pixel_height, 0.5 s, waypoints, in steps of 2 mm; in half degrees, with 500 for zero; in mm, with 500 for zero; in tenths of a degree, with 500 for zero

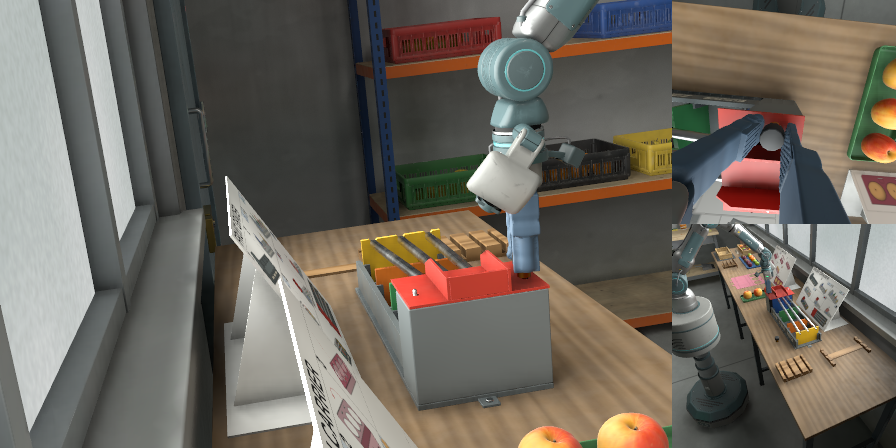R 211 332 1015, 0 100 0, -6 0 -100, 26. Base. Camera 1343, -3 24 97, 99 11 0

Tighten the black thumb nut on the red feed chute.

R514260505499635501474 B500500500
